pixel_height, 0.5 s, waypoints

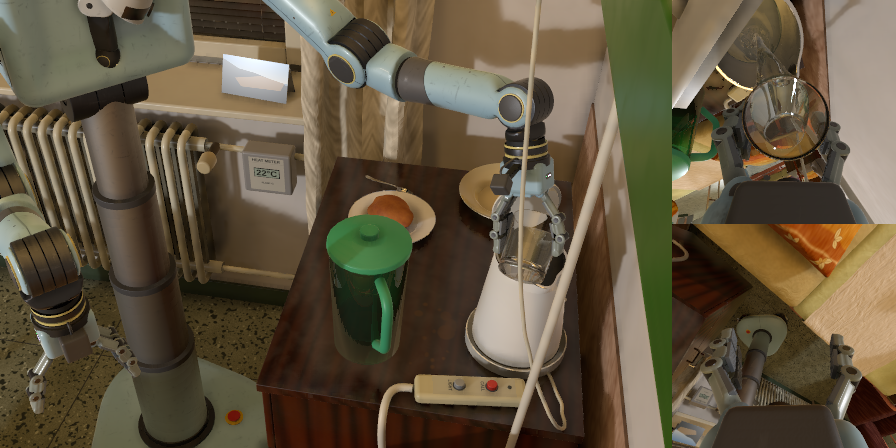R -345 833 669, 0 100 0, -83 0 -55, 104. L 296 800 907, 11 92 -36, 78 -31 -54, 76. Camera 1075, -1 64 77, 100 1 0

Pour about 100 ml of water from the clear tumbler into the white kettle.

R085386242500500500500 L529250275485500507486
